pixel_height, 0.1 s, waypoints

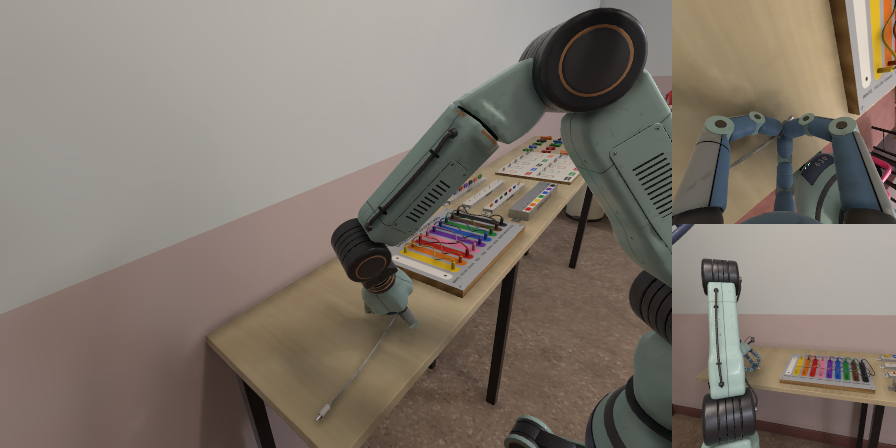R 89 470 560, 30 85 44, 95 -27 -14, 5, tips 0 -12 133, 6 3 131, -10 7 133. Base. Camera 495, -4 42 91, 100 9 0

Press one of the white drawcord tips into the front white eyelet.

R398301046500499501495t500505496i499499500m506493494 B500500500
